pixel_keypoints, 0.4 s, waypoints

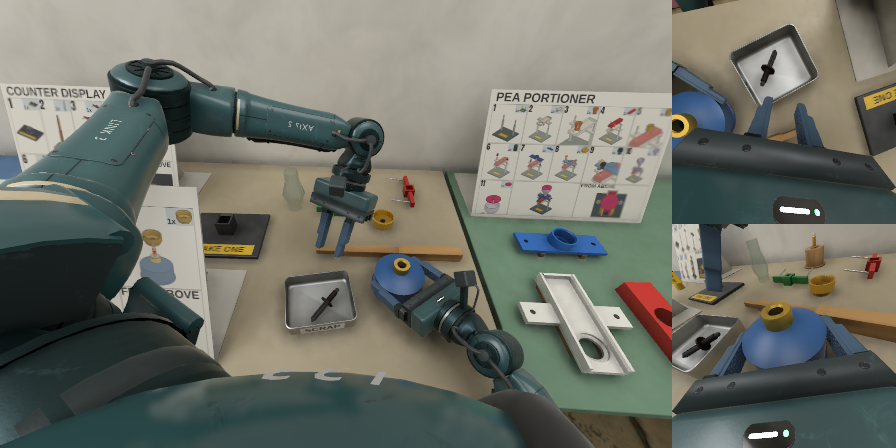R 123 103 569, -53 -42 74, 84 -39 38, 96. L -11 42 546, -26 91 32, -85 -38 38, 32. Base. Head 32 46. Camera 513, 0 -70 -72

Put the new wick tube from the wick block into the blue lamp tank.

R608632499539593504578557496 L507376592493448642515456657 B500500500 E499500
